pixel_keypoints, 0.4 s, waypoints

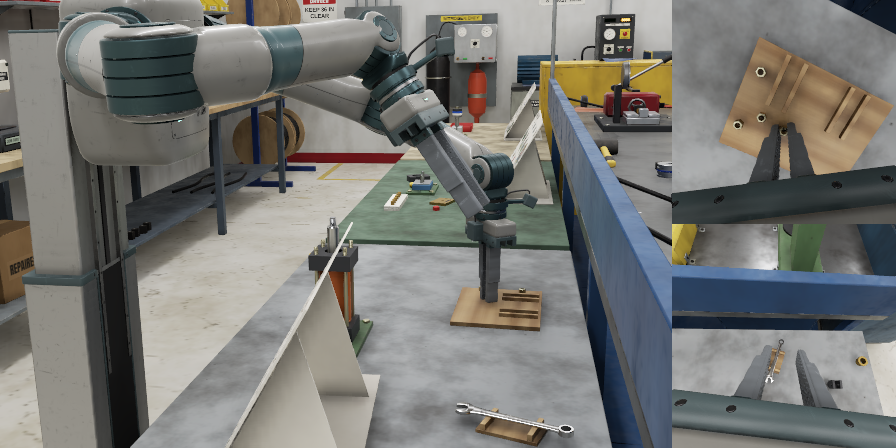R 186 -28 1086, 56 83 -2, -36 22 -91, 38. L 317 147 1674, 3 97 23, 32 21 -92, 12. Base. Camera 561, -3 -97 -23

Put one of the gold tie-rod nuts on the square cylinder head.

R587358500 L651500495652586499648582492 B500500500
